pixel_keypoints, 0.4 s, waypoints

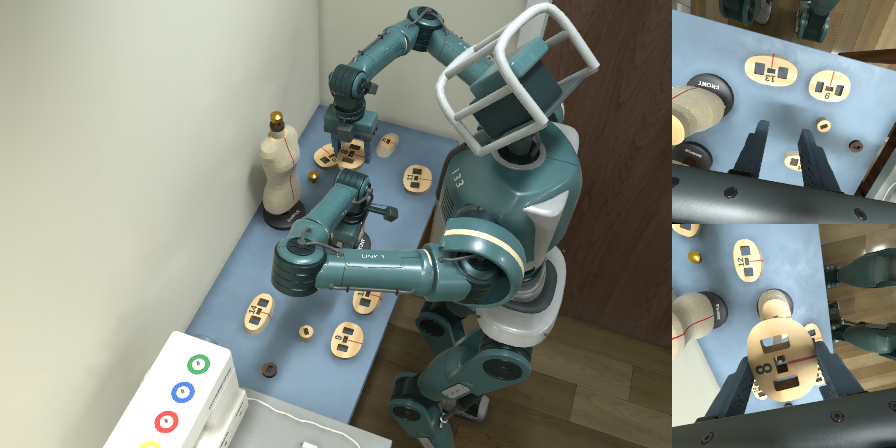R 38 -160 1696, 7 65 76, 93 23 -28, 62. L 33 54 1668, 0 63 78, -34 73 -59, 33. Base. Camera 1567, 0 -63 -78

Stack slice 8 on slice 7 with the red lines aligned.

R516340527500403514531413516 B500500500
